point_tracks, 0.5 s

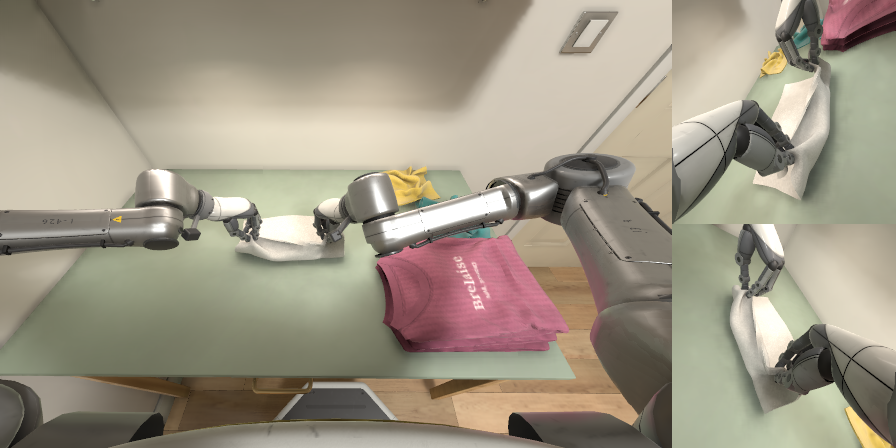R -16 36 617, 2 67 75, -66 -56 51, 0, tips 19 51 133, 26 67 135, 6 62 136, -11 59 132. L -232 32 633, 0 64 76, -77 49 -41, 0, tips 17 -43 134, 24 -59 136, 8 -58 137, -11 -51 131. Base. Head 0 49. Camera 1328, 0 -66 -75
0: (327.2, 203.7, 0.527)
1: (331.6, 239.1, 0.612)
2: (326.7, 234.7, 0.622)
3: (0.019, 0.051, 0.133)
4: (0.026, 0.067, 0.135)
5: (0.006, 0.062, 0.136)
6: (-0.011, 0.059, 0.132)
10: (234.4, 203.6, 0.541)
11: (245.6, 236.9, 0.629)
12: (252.4, 233.1, 0.637)
13: (0.017, -0.043, 0.134)
14: (0.024, -0.059, 0.136)
15: (0.008, -0.058, 0.137)
16: (-0.011, -0.051, 0.131)
base: (0.000, 0.000, 0.000)
head: (0.000, 0.851)

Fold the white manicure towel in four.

0: (327.0, 189.5, 0.570)
1: (331.0, 223.1, 0.658)
2: (325.9, 219.4, 0.666)
3: (0.022, 0.081, 0.116)
4: (0.023, 0.050, 0.129)
5: (0.006, 0.051, 0.131)
6: (-0.011, 0.060, 0.132)
10: (235.6, 200.3, 0.558)
11: (246.6, 232.9, 0.647)
12: (252.8, 228.8, 0.656)
13: (0.021, -0.077, 0.117)
14: (0.021, -0.036, 0.126)
15: (0.006, -0.044, 0.129)
16: (-0.011, -0.052, 0.131)
head: (-0.003, 0.851)
